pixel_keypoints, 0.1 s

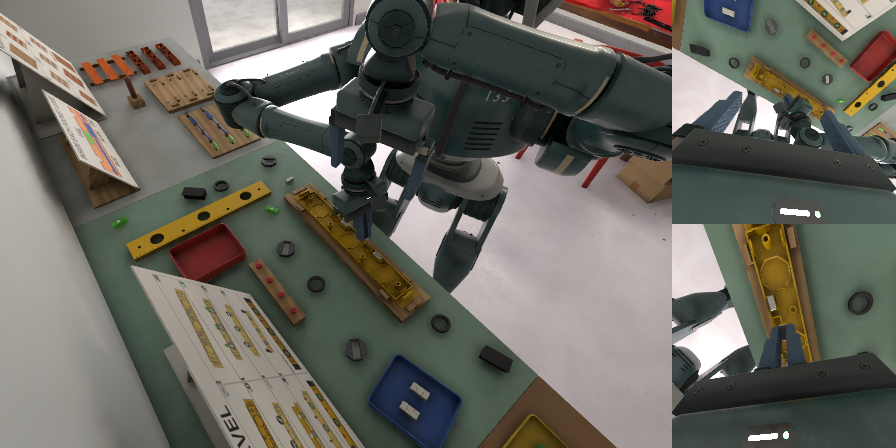R 61 20 795, 11 77 63, -80 44 -40, 9. L 53 -73 514, -5 63 77, -85 -43 30, 110. Base. Camera 707, 5 -63 -77

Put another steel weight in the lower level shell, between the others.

R527452516534514513527520516 L549311500 B500500500
